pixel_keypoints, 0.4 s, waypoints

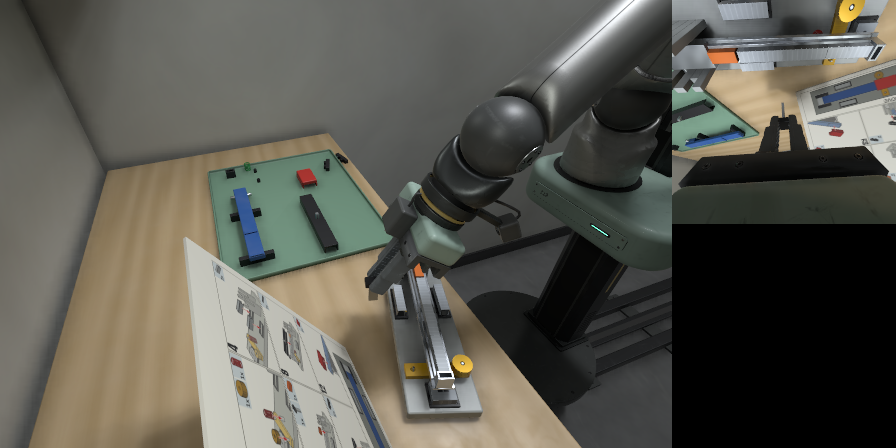R 57 72 477, -48 71 52, 6 62 -78, 13. Camera 469, -2 -78 -62

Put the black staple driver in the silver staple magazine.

R682556304599643336605674338
